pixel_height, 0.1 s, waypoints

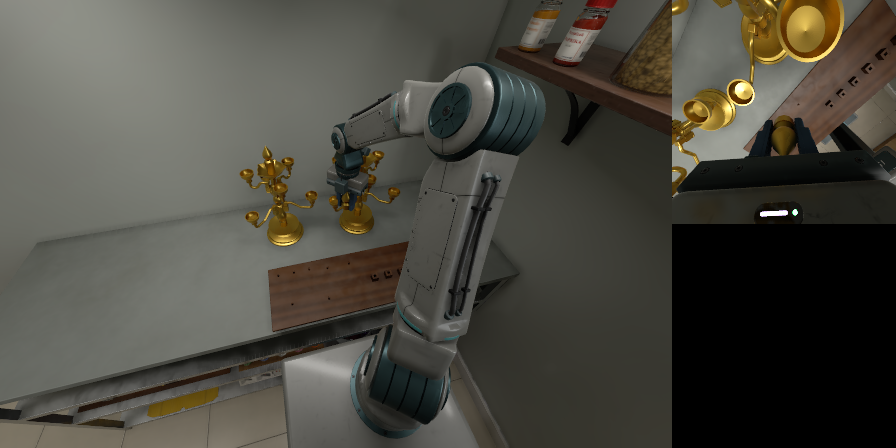R 32 532 557, 0 100 0, 86 0 -52, 30. Base. Camera 783, 0 75 66, 100 0 0

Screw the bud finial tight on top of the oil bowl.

R349189287500481500470 B500500500
